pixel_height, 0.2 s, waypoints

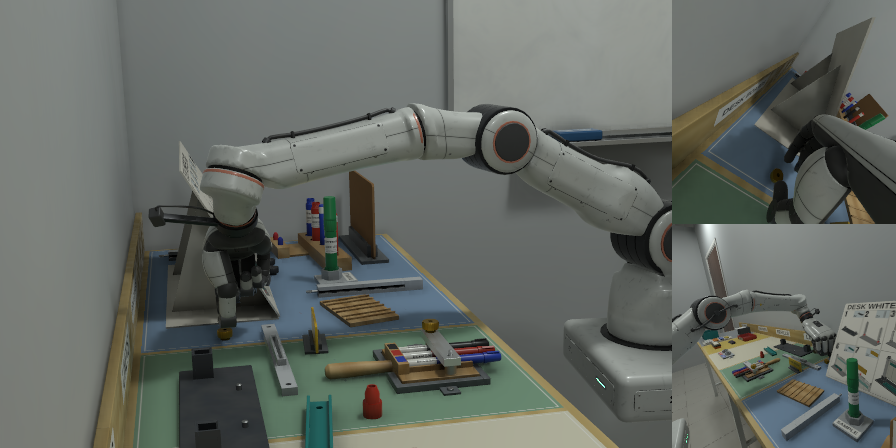R -190 456 1385, 0 100 0, -16 0 99, 20, tips 24 37 154, 24 96 156, 9 61 106, -14 57 93, -30 55 84. Base. Camera 483, -1 21 98, 100 3 0

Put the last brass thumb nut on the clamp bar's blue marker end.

R225323026500500500501t500500500i500500500m500500499r500500500l500499499 B500500500
